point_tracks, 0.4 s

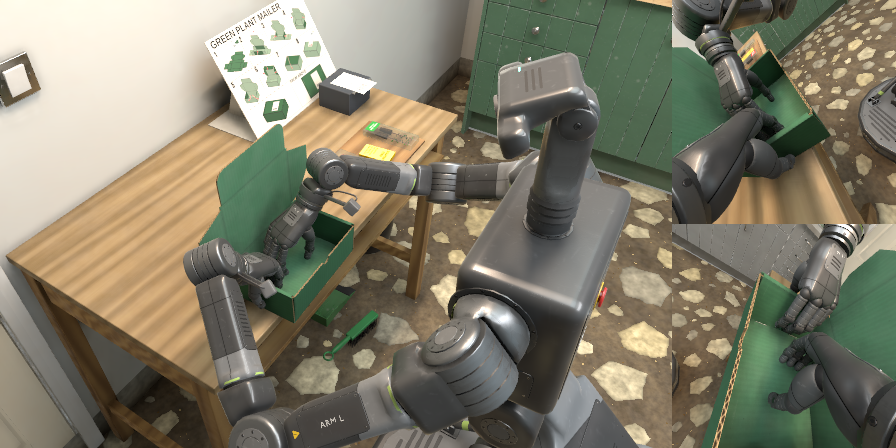R -89 83 1237, 0 73 69, -77 44 -47, 50, tips 14 12 125, 21 76 125, 4 79 125, -12 77 122, -28 79 109. L -142 149 1148, 0 72 69, -51 59 -62, 26, tips 15 -34 124, 21 -75 125, 4 -74 126, -13 -73 122, -28 -69 109. Base. Camera 1767, 0 -73 -69
0: (291.1, 220.7, 1.154)
1: (306.6, 253.5, 1.253)
2: (280.7, 268.7, 1.220)
3: (0.014, 0.012, 0.125)
4: (0.021, 0.076, 0.125)
5: (0.004, 0.079, 0.125)
6: (-0.012, 0.077, 0.122)
7: (-0.028, 0.079, 0.109)
10: (258.8, 256.5, 1.066)
11: (257.6, 305.0, 1.134)
12: (271.0, 289.6, 1.163)
13: (0.015, -0.034, 0.124)
14: (0.021, -0.075, 0.125)
15: (0.004, -0.074, 0.126)
16: (-0.013, -0.073, 0.122)
17: (-0.028, -0.069, 0.109)
base: (0.000, 0.000, 0.000)

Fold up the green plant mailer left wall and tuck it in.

0: (291.8, 225.9, 1.167)
1: (305.8, 258.9, 1.263)
2: (285.7, 271.2, 1.238)
3: (0.015, 0.021, 0.125)
4: (0.021, 0.076, 0.126)
5: (0.004, 0.075, 0.125)
6: (-0.012, 0.077, 0.121)
7: (-0.027, 0.079, 0.109)
10: (254.8, 259.2, 1.060)
11: (260.4, 300.8, 1.142)
12: (266.2, 293.7, 1.153)
13: (0.017, -0.055, 0.116)
14: (0.021, -0.062, 0.122)
15: (0.004, -0.067, 0.123)
16: (-0.013, -0.070, 0.121)
17: (-0.028, -0.071, 0.109)
